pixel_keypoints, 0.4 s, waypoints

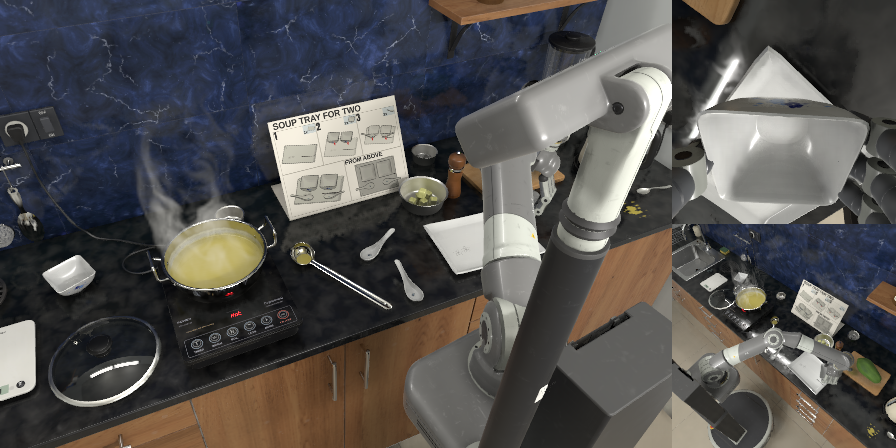R 522 -75 1553, -23 76 60, 81 49 -31, 95, tips 0 -64 176, 30 51 178, 0 54 178, -30 57 178. Base. Camera 1086, -1 -75 -66

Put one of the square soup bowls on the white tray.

R688417504656453508679485491t500513500i500495500m500490499r500489500
